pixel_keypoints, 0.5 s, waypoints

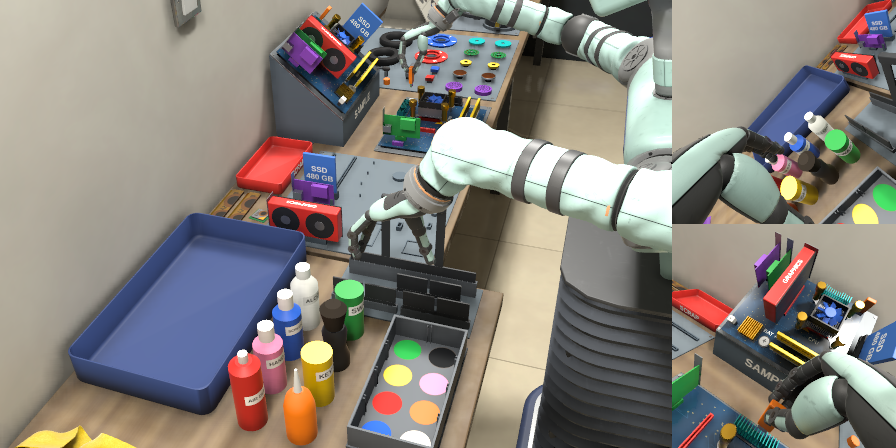R 180 -373 1719, -8 96 28, -94 -16 29, 4, tips 13 31 104, 19 47 105, 3 47 106. L 79 40 979, 9 82 57, 94 12 -33, 81, tips 13 10 103, 18 -89 104, 3 -90 105. Base. Camera 841, -4 -81 -58

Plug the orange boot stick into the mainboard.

R580203546577277547571277546t501519492i498489495m501492497 L552431499592550500522535500 B500500500
